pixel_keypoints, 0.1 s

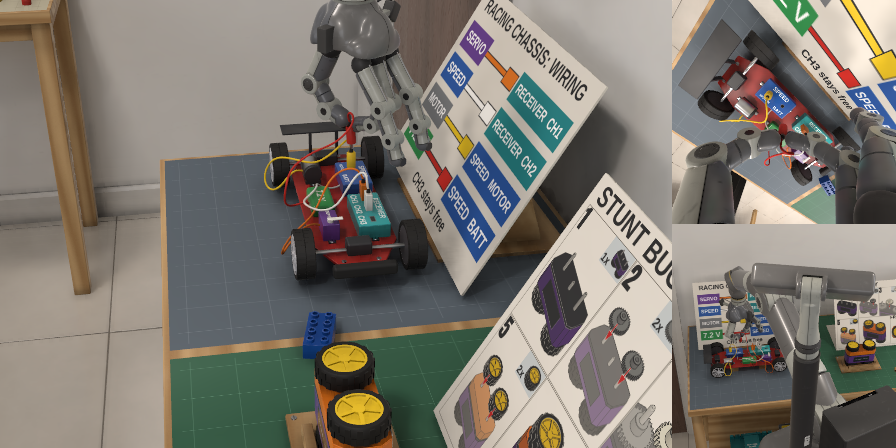R 22 -132 1293, 0 87 49, 78 30 -54, 5, tips 0 -16 159, 30 95 176, 0 12 160, -30 95 176. Camera 1456, 0 -87 -49

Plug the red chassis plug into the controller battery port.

R520244515513366514525371516t500510494i500500500m500485491r500500500
